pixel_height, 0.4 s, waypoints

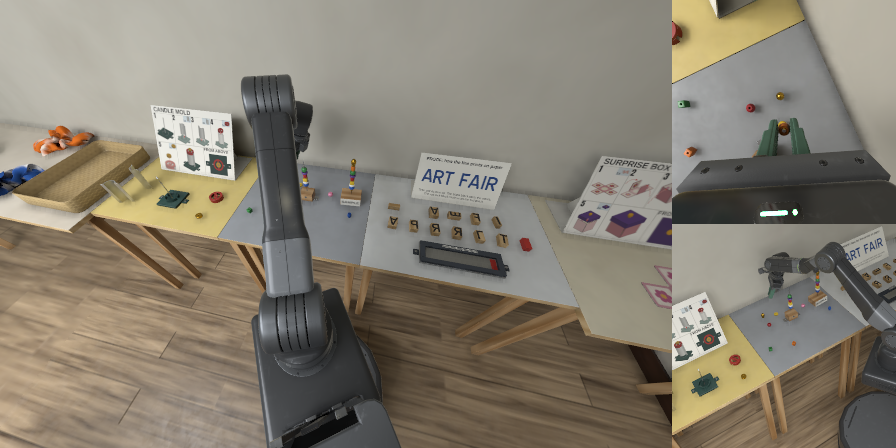R -185 584 857, -29 94 19, 53 -1 84, 16. Base. Camera 733, 0 77 63, 100 0 0

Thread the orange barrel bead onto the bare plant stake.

R297153210499498500484 B500500500
